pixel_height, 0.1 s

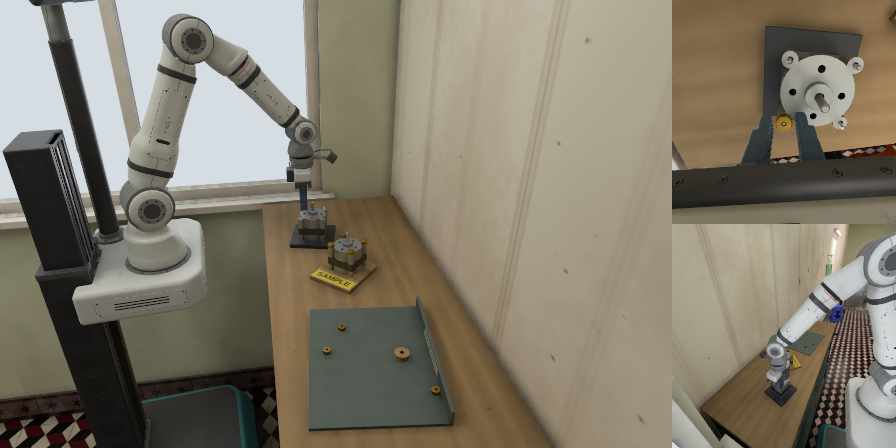R -100 636 1299, 0 100 0, 10 0 -100, 23. Camera 735, 0 48 88, 100 1 0

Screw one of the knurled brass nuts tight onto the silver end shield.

R303203099500507500490
